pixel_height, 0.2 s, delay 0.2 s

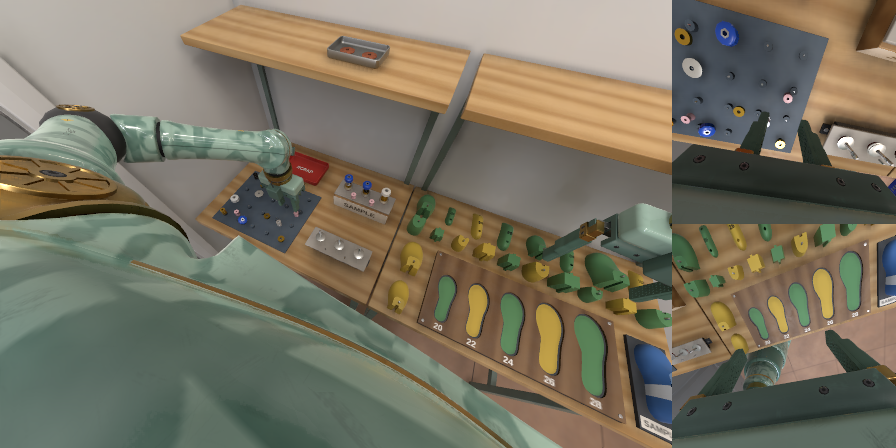R 402 338 113, 0 100 0, 84 0 -54, 110. L -142 550 396, 0 100 0, 90 0 -44, 41. Base. Head 32 59. Camera 631, 0 86 51, 100 0 0

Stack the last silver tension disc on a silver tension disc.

L264189070501500500500 B500500500
